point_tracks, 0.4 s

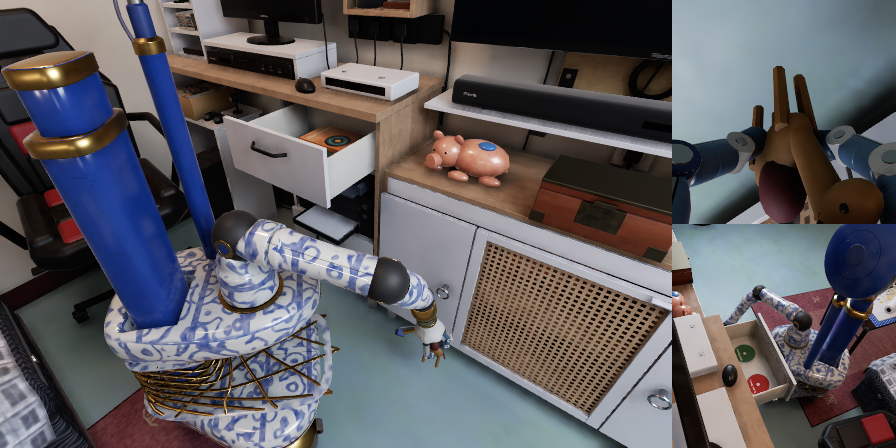R 315 401 1156, 30 76 57, 48 -64 60, 26, tips 0 -20 146, 16 12 144, -19 14 146. Camera 1200, -5 -80 -60
0: (427.4, 325.5, 1.087)
1: (430.9, 354.2, 1.142)
2: (435.5, 341.9, 1.170)
3: (0.000, -0.020, 0.146)
4: (0.016, 0.012, 0.144)
5: (-0.019, 0.014, 0.146)

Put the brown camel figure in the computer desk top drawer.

0: (430.4, 303.9, 1.007)
1: (433.0, 334.6, 1.064)
2: (437.5, 326.7, 1.082)
3: (0.000, -0.003, 0.138)
4: (0.007, 0.002, 0.139)
5: (-0.004, -0.004, 0.135)
